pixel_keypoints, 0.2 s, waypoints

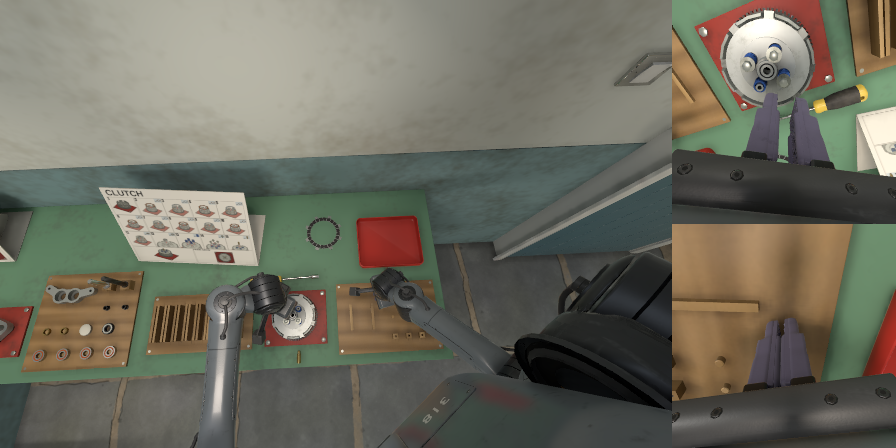R 139 234 997, 0 36 93, -26 -90 35, 5. L -149 224 832, -1 37 93, -89 -43 16, 15. Base. Head -39 69. Camera 1803, 0 -36 -93

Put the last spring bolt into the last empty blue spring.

R547596500542608502540601498 L437612500 B500500500
